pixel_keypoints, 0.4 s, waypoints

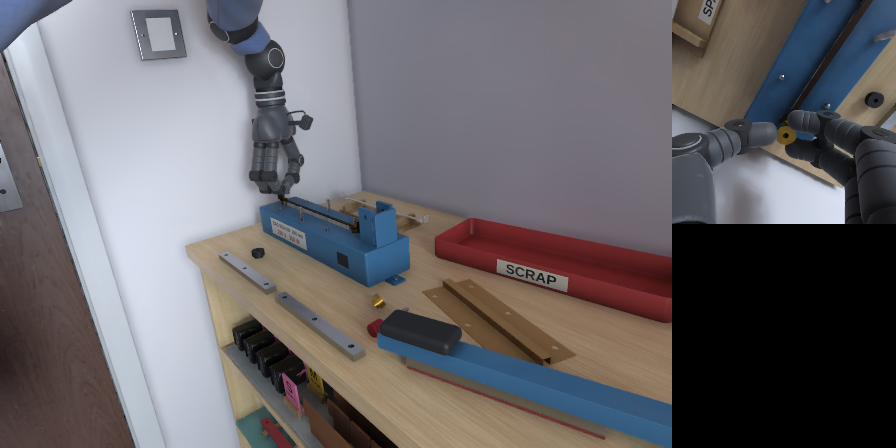R -112 -71 944, 9 93 34, -44 35 -83, 8, tips 0 -18 158, 15 12 160, -15 12 160. Camera 339, -10 -93 -35

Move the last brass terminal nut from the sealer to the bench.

R425357480436441478430445485t500504498i500497499m500498499
